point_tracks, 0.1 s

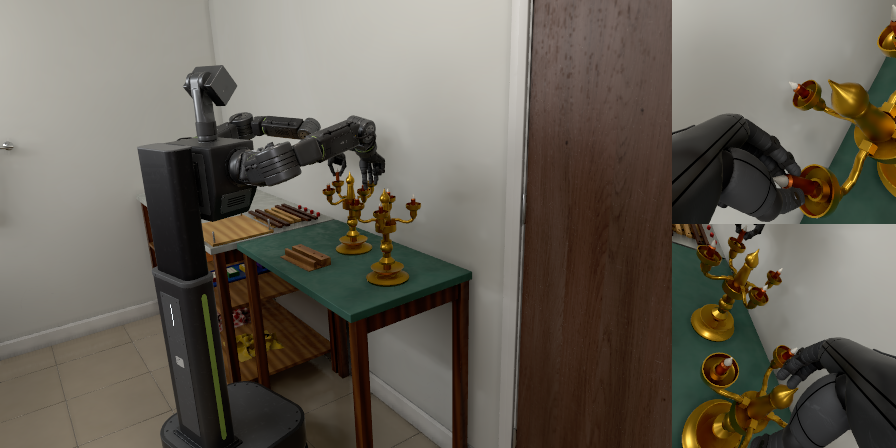R 102 -123 1624, 6 96 29, 38 -29 88, 55, tips 13 5 105, 20 73 106, 5 73 105, -8 34 55, -17 33 50. L 8 -194 2043, 5 90 43, -97 14 -18, 7, tips 12 -26 105, 20 -47 105, 5 -45 106, -9 -36 47, -18 -35 43. Base. Camera 695, -6 -95 -29
0: (366.9, 143.1, 1.589)
1: (364.5, 185.3, 1.591)
2: (372.6, 179.8, 1.657)
3: (0.013, 0.005, 0.105)
4: (0.020, 0.073, 0.106)
5: (0.005, 0.073, 0.105)
6: (-0.008, 0.034, 0.055)
7: (-0.017, 0.033, 0.050)
10: (335.5, 141.8, 1.991)
11: (333.6, 172.6, 2.040)
12: (340.4, 171.7, 2.045)
13: (0.012, -0.026, 0.105)
14: (0.020, -0.047, 0.105)
15: (0.005, -0.045, 0.106)
16: (-0.009, -0.036, 0.047)
17: (-0.018, -0.035, 0.043)
base: (0.000, 0.000, 0.000)

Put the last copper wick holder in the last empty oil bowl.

4: (0.020, 0.073, 0.105)
5: (0.005, 0.074, 0.105)
6: (-0.008, 0.034, 0.056)
10: (335.0, 142.5, 1.994)
11: (334.3, 173.2, 2.042)
12: (339.3, 172.5, 2.046)
13: (0.012, -0.035, 0.102)
14: (0.019, -0.042, 0.104)
15: (0.005, -0.042, 0.104)
